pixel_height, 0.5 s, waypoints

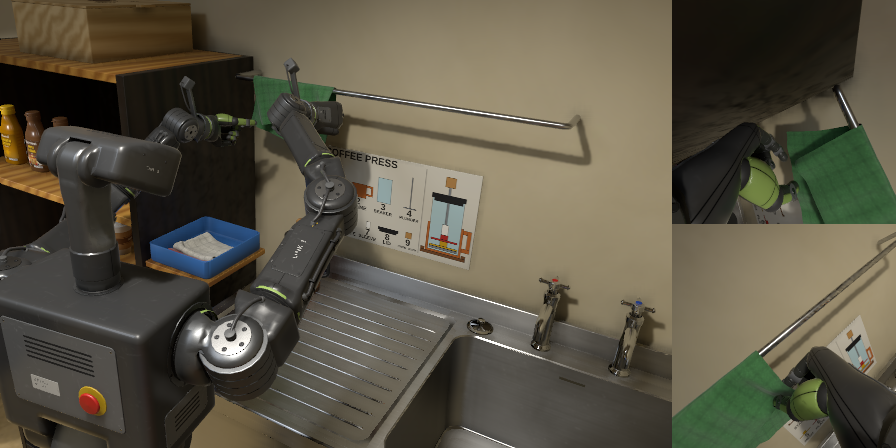R -22 320 1400, -17 34 92, 98 -3 19, 0, tips 14 38 125, 17 51 126, 7 45 63, -10 43 56, -22 42 51. L -212 372 1490, 91 5 41, 41 -35 -84, 18, tips 15 -24 124, 15 -69 125, 7 -43 74, -10 -40 66, -21 -39 60. Base. Camera 832, 2 40 92, 100 -4 0

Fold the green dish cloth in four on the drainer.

R320114512t503519493i503484493m500499502r500500500l501498501 L249121463501503500501t500499500i500500500m499500499r500500500l500500500 B500500500
